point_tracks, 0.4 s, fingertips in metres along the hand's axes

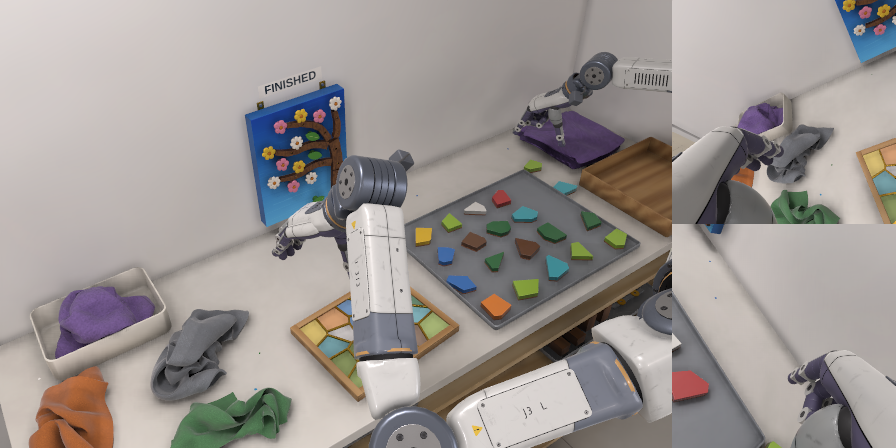R 509 -221 1601, 4 77 63, -84 -31 44, 72, tips 15 -12 123, 15 105 124, 6 44 75, -10 40 67, -21 39 60. L -20 55 991, 5 77 63, 79 36 -50, 96, tips 15 12 123, 21 -106 124, 4 -106 125, -12 -107 122, -28 -104 102. Base. Camera 1028, -5 -77 -63
0: (545.4, 92.2, 1.525)
1: (555.6, 139.9, 1.581)
2: (519.8, 130.7, 1.621)
3 thumb: (0.015, -0.012, 0.123)
4 index: (0.015, 0.105, 0.124)
5 middle: (0.006, 0.044, 0.075)
6 ring: (-0.010, 0.040, 0.067)
7 little: (-0.021, 0.039, 0.060)
10: (317.4, 197.1, 0.915)
11: (352.3, 273.5, 0.962)
12: (294.1, 244.5, 1.020)
13 thumb: (0.015, 0.012, 0.123)
14 index: (0.021, -0.106, 0.124)
15 middle: (0.004, -0.106, 0.125)
16 ring: (-0.012, -0.107, 0.122)
17 little: (-0.028, -0.104, 0.102)
base: (0.000, 0.000, 0.000)

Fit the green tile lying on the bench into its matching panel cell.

0: (544.7, 99.8, 1.592)
1: (549.9, 143.8, 1.655)
2: (524.7, 137.9, 1.682)
3 thumb: (0.015, 0.003, 0.125)
4 index: (0.016, 0.083, 0.125)
10: (317.4, 197.0, 0.915)
11: (352.3, 273.3, 0.962)
12: (294.1, 244.4, 1.020)
